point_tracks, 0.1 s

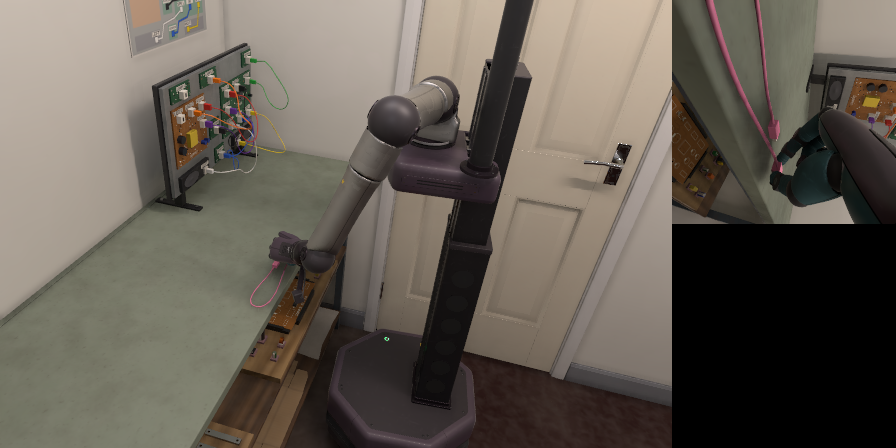R -122 87 1340, 15 13 98, -95 -24 18, 1, tips 14 36 124, 16 59 125, 7 44 70, -10 40 63, -21 39 57. Base. Camera 1667, 7 -84 -53
0: (277.9, 252.3, 1.223)
1: (293.3, 256.4, 1.338)
2: (286.1, 254.5, 1.342)
3: (0.014, 0.036, 0.124)
4: (0.016, 0.059, 0.125)
5: (0.007, 0.044, 0.070)
6: (-0.010, 0.040, 0.063)
7: (-0.021, 0.039, 0.057)
base: (0.000, 0.000, 0.000)

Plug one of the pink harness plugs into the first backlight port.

0: (277.8, 247.8, 1.216)
1: (293.2, 252.3, 1.332)
2: (286.2, 250.4, 1.335)
3: (0.015, 0.041, 0.123)
4: (0.017, 0.054, 0.124)
5: (0.007, 0.044, 0.067)
6: (-0.010, 0.040, 0.060)
7: (-0.020, 0.039, 0.055)
